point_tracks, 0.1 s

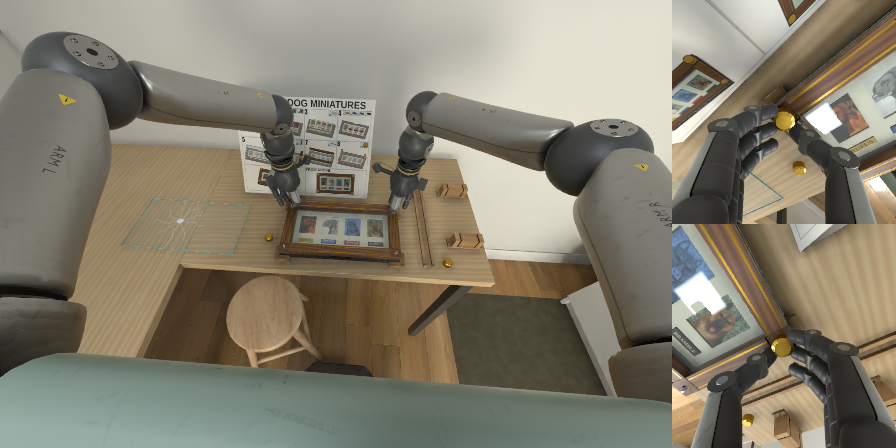R 187 -57 775, 1 56 83, 45 -74 50, 14, tips 0 -17 145, 23 13 146, 0 15 147, -23 12 145. L -143 -71 784, -3 56 83, 66 63 -40, 13, tips 0 15 144, 23 -16 147, 0 -16 147, -23 -13 146. Base. Head 4 54. Camera 655, 0 -58 -82
0: (404.4, 176.5, 0.676)
1: (394.0, 208.4, 0.767)
2: (397.7, 200.5, 0.784)
3: (0.000, -0.017, 0.145)
4: (0.023, 0.013, 0.146)
5: (0.000, 0.015, 0.147)
6: (-0.023, 0.012, 0.145)
10: (283.3, 172.0, 0.685)
11: (292.0, 203.3, 0.778)
12: (285.8, 196.9, 0.791)
13: (0.000, 0.015, 0.144)
14: (0.023, -0.016, 0.147)
15: (0.000, -0.016, 0.147)
16: (-0.023, -0.013, 0.146)
base: (0.000, 0.000, 0.000)
head: (0.070, 0.951)

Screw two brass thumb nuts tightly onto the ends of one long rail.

0: (404.4, 176.0, 0.677)
1: (394.6, 206.1, 0.771)
2: (396.8, 201.3, 0.782)
3: (0.000, -0.016, 0.144)
4: (0.023, 0.013, 0.145)
6: (-0.023, 0.011, 0.145)
10: (283.4, 171.9, 0.685)
11: (292.2, 203.0, 0.778)
12: (286.2, 197.0, 0.791)
14: (0.023, -0.015, 0.147)
head: (0.068, 0.950)
